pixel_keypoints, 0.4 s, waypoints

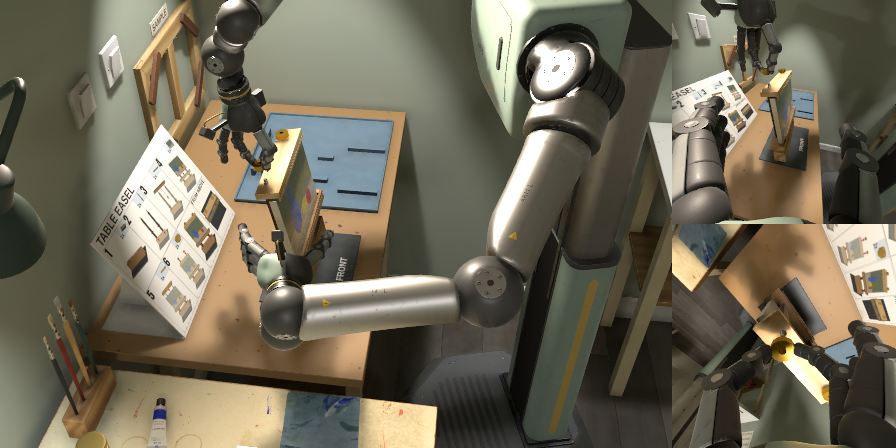R -155 -125 1486, 20 76 62, -74 -30 60, 22, tips 0 -22 144, 23 78 145, 0 17 146, -23 86 142. L -89 27 1331, -5 -54 84, 100 -5 3, 126, tips 0 76 145, 23 -74 147, 0 -74 147, -23 -74 147. Base. Camera 1249, -3 -75 -66

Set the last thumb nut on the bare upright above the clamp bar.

R406333505428412508418407502t500517494i500500500m500475488r500501500 L448581500490518500408524500 B500500500
